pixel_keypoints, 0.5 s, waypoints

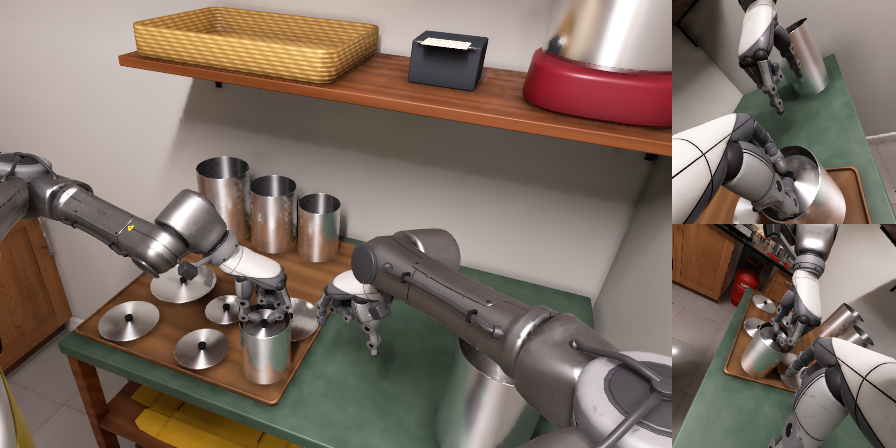R 16 184 798, -5 85 52, -75 -38 54, 63, tips 10 -3 134, 16 105 135, 7 47 80, -11 43 72. L -129 173 865, -1 87 49, -99 4 -10, 0, tips 18 -38 122, 19 -62 125, 7 -48 69, -11 -46 61. Base. Camera 733, 5 -85 -52

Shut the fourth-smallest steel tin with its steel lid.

R513578500t501500500i500499500m500501500r499500500 L424563503424645503433644503t499493498i502508496m500500500r500500500 B500500500
